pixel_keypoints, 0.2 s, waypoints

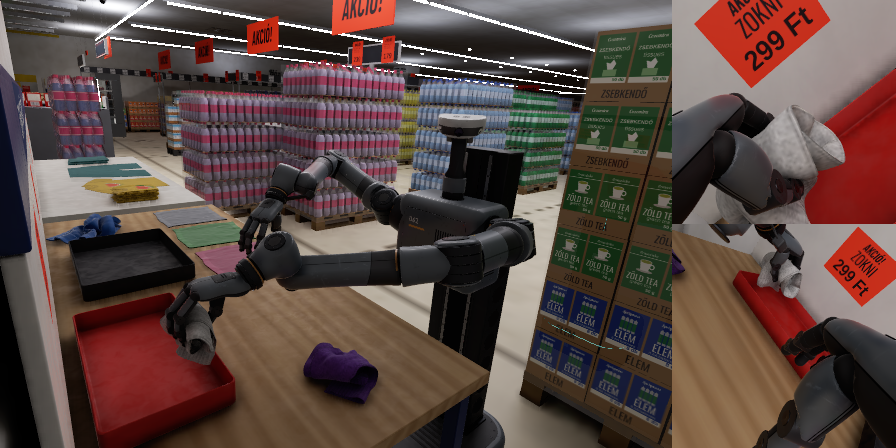R -197 64 1088, -12 98 14, -40 9 -91, 96, tips 16 -11 122, 29 105 124, 6 105 125, -18 104 121. L -276 198 735, -41 91 3, 74 31 60, 24, tips 17 -28 124, 25 -68 125, 6 -69 124, -14 -63 121. Base. Camera 537, 4 -96 -29

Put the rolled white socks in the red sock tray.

R433469500t500500500i500500500m500500500r500500500 L369583487351673482331667487t500498500i500501500m500500499r500501499 B500500500
